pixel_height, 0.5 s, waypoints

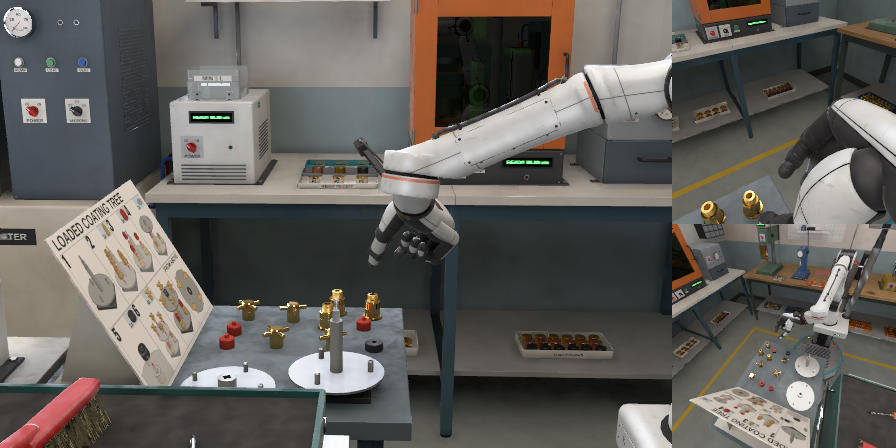R 95 435 1411, -40 80 45, 74 0 67, 26, tips 21 33 177, 21 99 178, 9 62 105, -14 57 94, -30 55 84. Base. Camera 588, 0 26 97, 100 0 0

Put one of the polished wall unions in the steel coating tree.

R387257134501503501501t500500500i500500500m500500501r500500501l500500500 B500500500
